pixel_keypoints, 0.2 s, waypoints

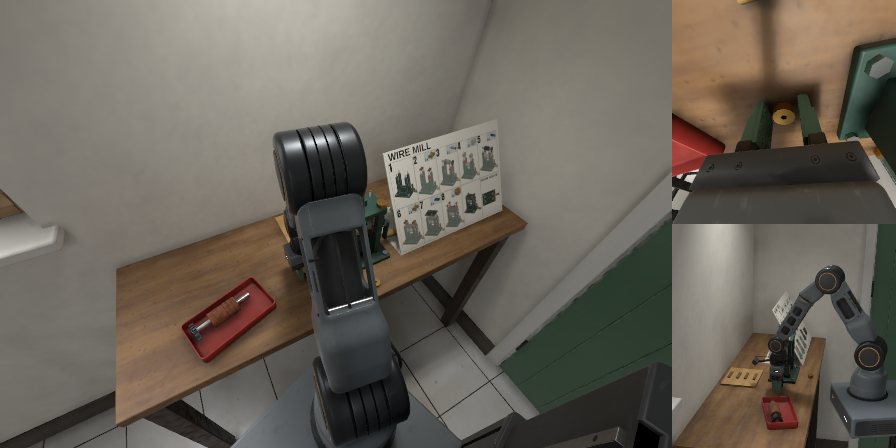R -80 125 807, 0 70 71, 89 -32 32, 34. Base. Head -45 46. Camera 1443, 0 -70 -72

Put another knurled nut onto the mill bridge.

R467523500467567507473563493 B500500500
